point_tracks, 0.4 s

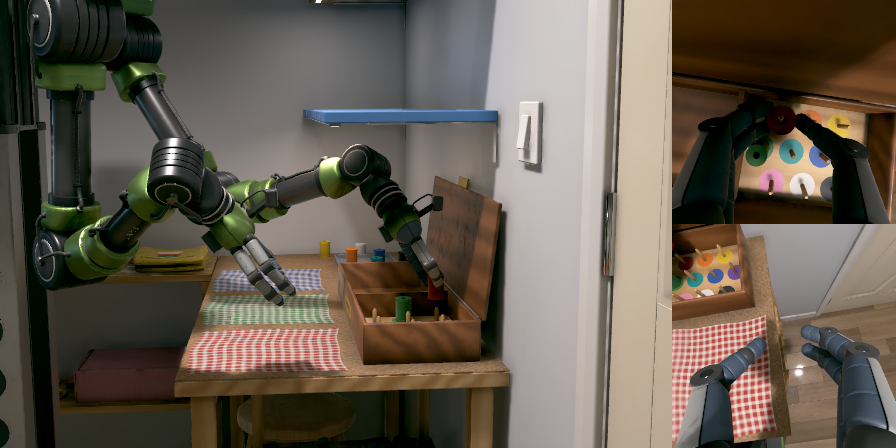R -80 93 1249, 62 78 11, 0 15 -99, 38, tips 0 -29 146, 12 27 146, -12 27 147. L 175 97 1504, 50 85 18, 13 13 -98, 21, tips 0 19 145, 12 -19 146, -12 -20 147. Base. Camera 410, -1 -99 -14
0: (229.7, 223.0, 1.236)
1: (282.4, 281.7, 1.278)
2: (279.8, 290.4, 1.221)
3: (0.000, -0.029, 0.146)
4: (0.012, 0.027, 0.146)
5: (-0.012, 0.027, 0.147)
10: (400.5, 220.5, 1.482)
11: (436.3, 279.8, 1.484)
12: (430.6, 275.2, 1.524)
13: (0.000, 0.019, 0.145)
14: (0.012, -0.019, 0.146)
15: (-0.012, -0.020, 0.147)
base: (0.000, 0.000, 0.000)

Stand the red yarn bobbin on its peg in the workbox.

0: (229.6, 223.0, 1.236)
1: (282.4, 281.7, 1.278)
2: (279.8, 290.3, 1.221)
10: (401.2, 222.9, 1.485)
11: (435.9, 281.2, 1.494)
12: (432.3, 278.2, 1.520)
13: (0.000, 0.008, 0.141)
14: (0.012, -0.010, 0.144)
15: (-0.012, -0.010, 0.144)
